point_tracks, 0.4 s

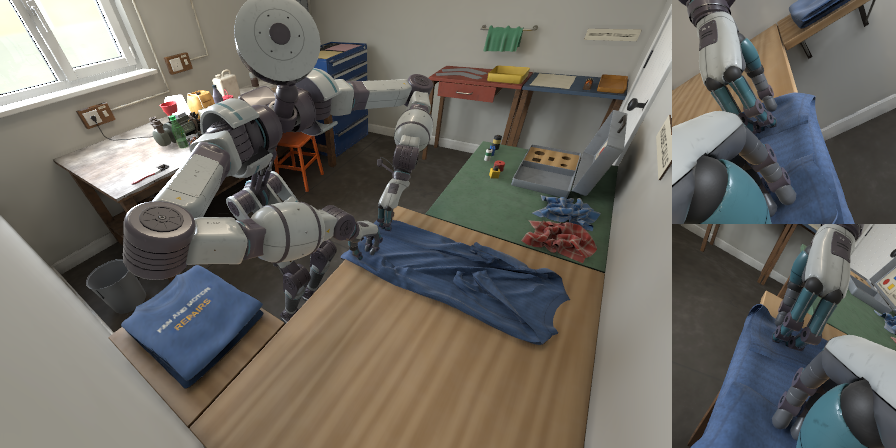R 99 97 1093, 11 75 65, 76 -49 44, 24, tips 22 36 153, 30 80 154, 6 81 155. L 198 -7 1209, 6 79 61, 44 -57 70, 23, tips 20 -37 153, 30 -81 155, 5 -80 154. Base. Camera 797, -8 -77 -63
0: (361.5, 225.1, 1.015)
1: (358.9, 254.3, 1.083)
2: (367.9, 247.7, 1.102)
3: (0.022, 0.036, 0.153)
4: (0.030, 0.080, 0.154)
5: (0.006, 0.081, 0.155)
10: (387.8, 194.6, 1.136)
11: (388.2, 218.1, 1.224)
12: (384.6, 224.3, 1.194)
13: (0.020, -0.037, 0.153)
14: (0.030, -0.081, 0.155)
15: (0.005, -0.080, 0.154)
base: (0.000, 0.000, 0.000)

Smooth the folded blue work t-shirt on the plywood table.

0: (358.6, 227.0, 1.013)
1: (357.6, 255.3, 1.083)
2: (363.9, 250.0, 1.099)
3: (0.022, 0.043, 0.152)
4: (0.030, 0.075, 0.153)
5: (0.006, 0.077, 0.154)
10: (383.3, 193.9, 1.148)
11: (384.2, 217.1, 1.236)
12: (380.1, 223.5, 1.205)
13: (0.024, -0.034, 0.154)
14: (0.029, -0.081, 0.155)
15: (0.006, -0.080, 0.154)
